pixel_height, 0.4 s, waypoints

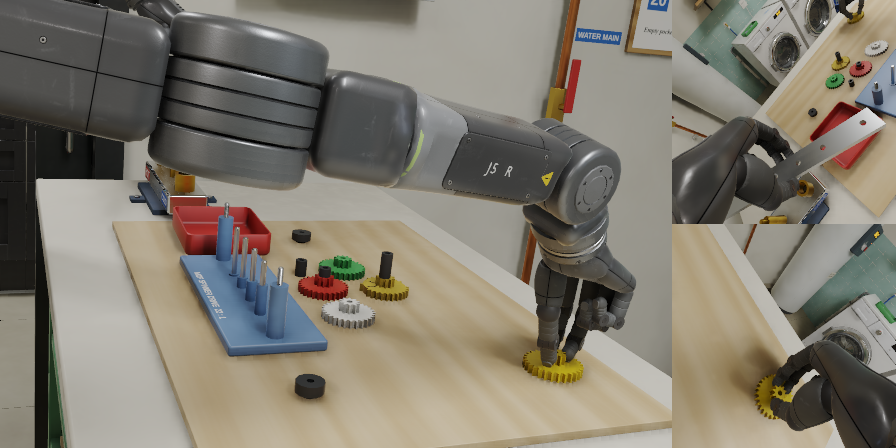R 253 322 754, -1 100 0, 64 0 77, 11, tips 15 33 124, 24 58 125, 7 58 125, -10 40 63, -21 39 56. L -197 174 1155, 0 100 0, -100 0 -1, 23, tips 15 -28 124, 24 -65 126, 6 -66 125, -10 -43 56, -22 -42 51. Base. Camera 355, 3 28 96, 99 -10 0

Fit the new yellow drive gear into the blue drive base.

R558290093500500500489t502514496i498492498m500495498r500501496l500501496 L181096182500500500485t502480494i498512496m500509497r500500500l500500500 B500500500
